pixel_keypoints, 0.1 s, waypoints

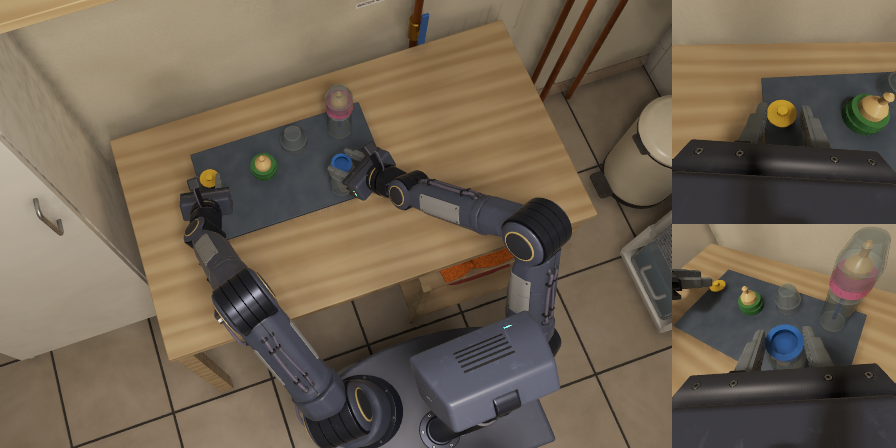R 12 -138 1644, -61 -31 72, 65 -72 24, 45. L -301 -101 1726, -12 -58 81, 99 -15 3, 40. Base. Camera 1659, -1 -33 -95

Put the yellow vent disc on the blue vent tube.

R539428500496420501513393500 L371471516385426515360431515 B500499500
